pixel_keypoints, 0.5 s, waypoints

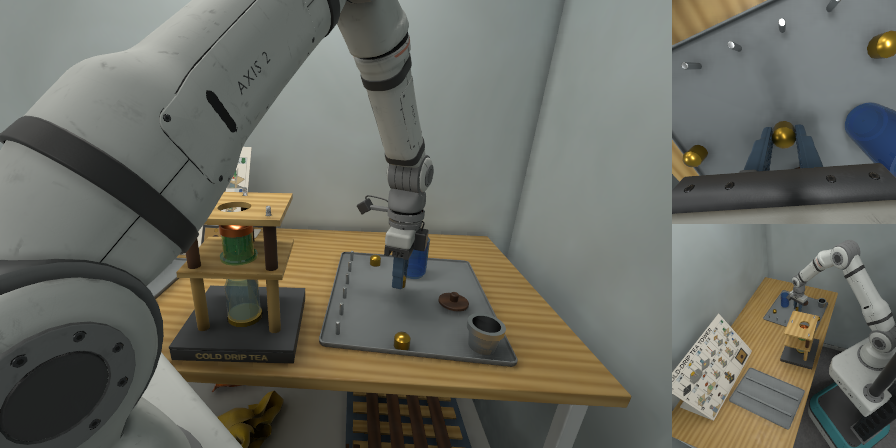R 133 113 708, -2 93 37, 40 -33 86, 27. Base. Camera 414, 2 -93 -37

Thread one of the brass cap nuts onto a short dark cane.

R537441390534537409534530383 B500500500
